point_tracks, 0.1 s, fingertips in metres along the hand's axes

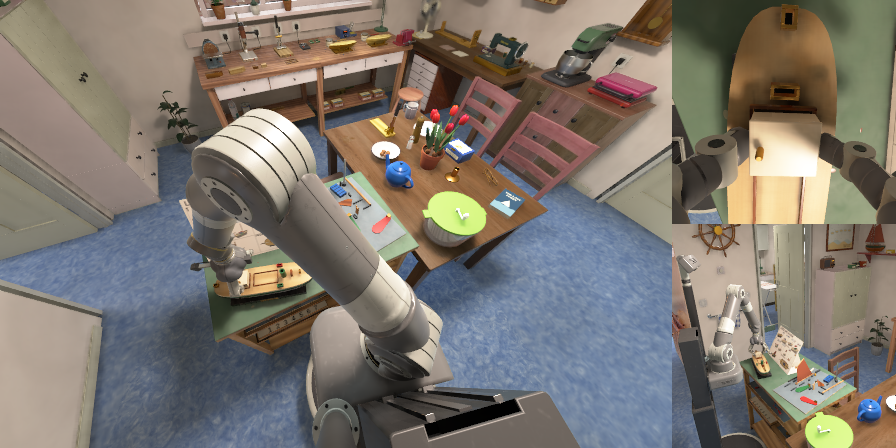R -336 190 788, -9 55 83, -18 -83 53, 45, tips 0 -35 175, 30 95 176, 0 33 178, -30 101 175. Camera 870, 0 -58 -82
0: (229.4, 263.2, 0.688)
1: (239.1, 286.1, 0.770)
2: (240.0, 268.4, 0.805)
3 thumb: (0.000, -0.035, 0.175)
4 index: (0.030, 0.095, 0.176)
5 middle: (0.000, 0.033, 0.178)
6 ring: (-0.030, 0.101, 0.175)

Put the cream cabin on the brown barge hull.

0: (229.1, 263.7, 0.689)
1: (239.2, 284.5, 0.775)
2: (240.0, 270.7, 0.802)
3 thumb: (0.000, -0.023, 0.173)
4 index: (0.030, 0.094, 0.176)
5 middle: (0.000, 0.015, 0.173)
6 ring: (-0.030, 0.107, 0.170)
